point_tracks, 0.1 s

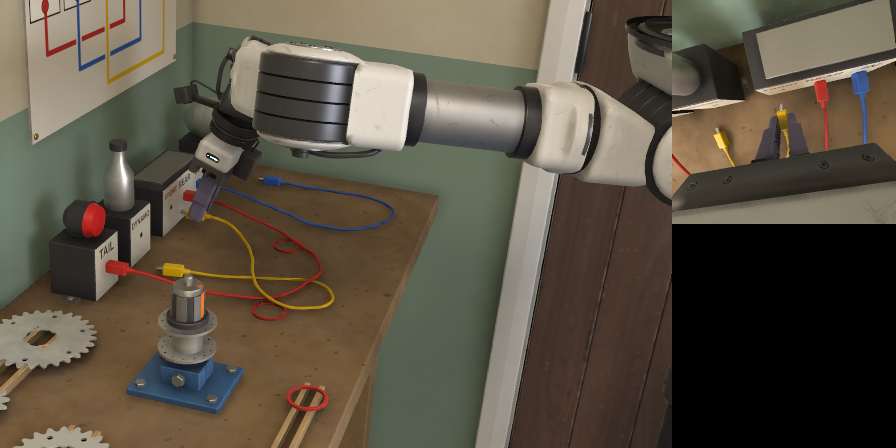R -186 -21 1323, -41 79 46, 25 -39 89, 12. Base. Camera 586, 8 -91 -41
0: (229.9, 134.2, 1.268)
1: (193.7, 211.7, 1.309)
2: (202.4, 203.1, 1.337)
base: (0.000, 0.000, 0.000)

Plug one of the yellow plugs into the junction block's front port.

0: (229.1, 133.6, 1.269)
1: (194.6, 209.5, 1.315)
2: (200.1, 204.0, 1.333)
